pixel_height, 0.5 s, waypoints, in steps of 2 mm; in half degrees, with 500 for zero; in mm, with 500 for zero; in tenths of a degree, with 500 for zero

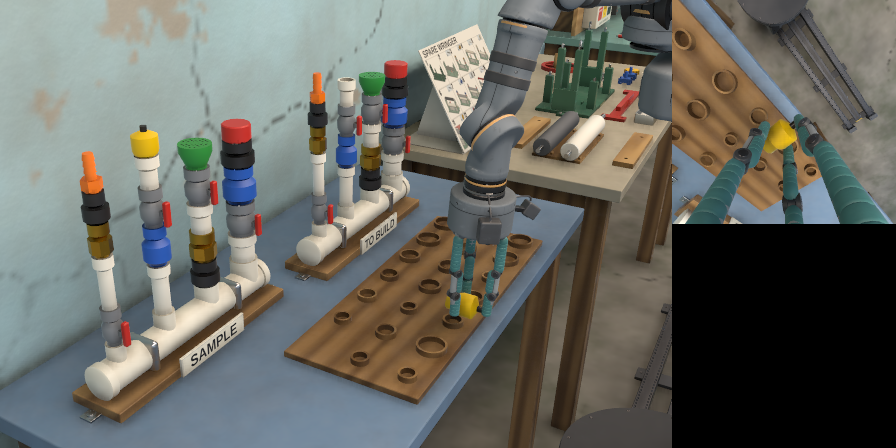R 220 658 1082, -3 100 1, 88 4 -48, 44. Base. Camera 1504, 0 43 90, 100 0 0

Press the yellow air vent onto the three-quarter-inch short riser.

R467293429498504501491 B500501500
